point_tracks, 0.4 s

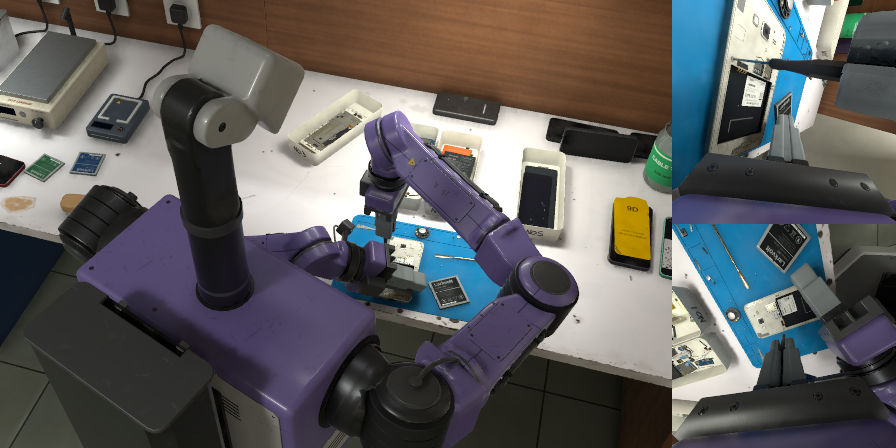R 87 7 1423, 0 66 75, -40 69 -61, 7. L 143 100 1421, 88 26 40, 47 -54 -70, 0. Base. Camera 1165, 0 -66 -75
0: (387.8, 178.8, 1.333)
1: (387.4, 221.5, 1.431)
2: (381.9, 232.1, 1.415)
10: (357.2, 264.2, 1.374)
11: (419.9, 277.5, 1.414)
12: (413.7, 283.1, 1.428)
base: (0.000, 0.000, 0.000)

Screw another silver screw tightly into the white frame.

0: (388.6, 180.7, 1.337)
1: (390.8, 227.9, 1.428)
2: (379.6, 229.0, 1.426)
10: (357.3, 263.7, 1.374)
11: (420.0, 277.0, 1.415)
12: (413.8, 282.6, 1.429)
